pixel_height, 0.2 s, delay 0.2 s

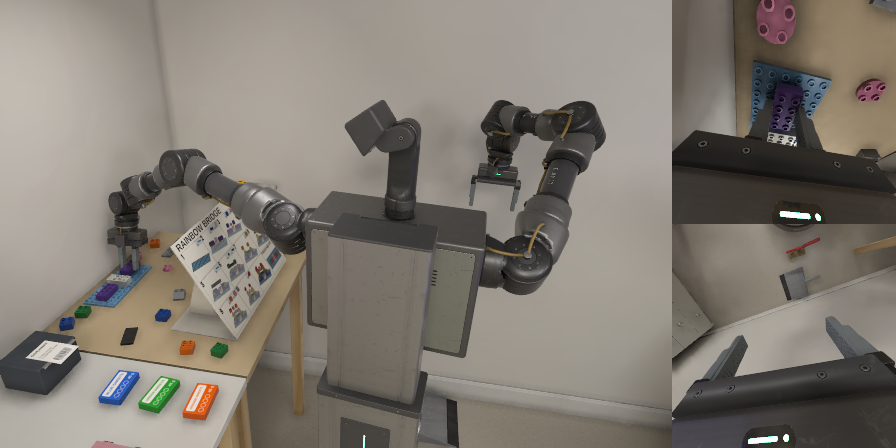R 488 585 1316, 0 100 0, -95 0 30, 110. L -650 803 1284, -3 98 -21, 99 0 -15, 30. Base. Camera 833, 1 45 89, 100 -1 0

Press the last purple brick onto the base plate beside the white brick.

R491203248 L129265030500500500470
